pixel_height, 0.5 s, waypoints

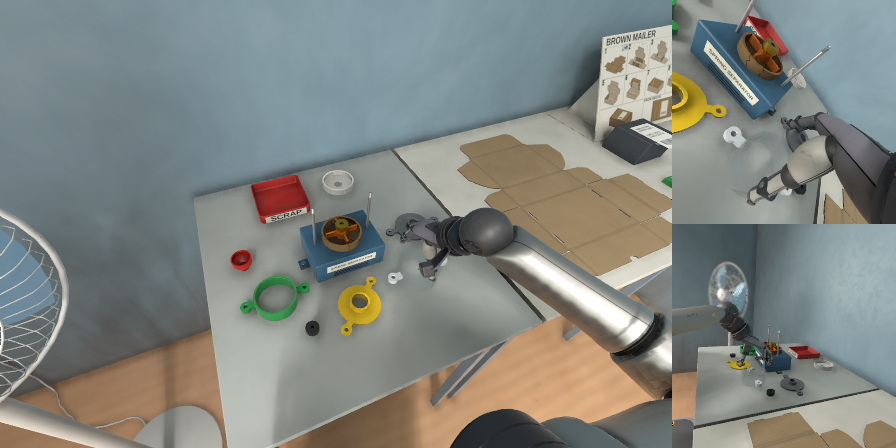R 166 518 382, 0 100 0, -37 0 93, 81, tips 13 -11 103, 20 90 104, 5 90 105, -9 34 58. Base. Head -22 48. Camera 582, 0 74 67, 100 0 0

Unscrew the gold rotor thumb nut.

R416246092500511500479t500516501i500484501m500488500r500500498 B500500500 E501500
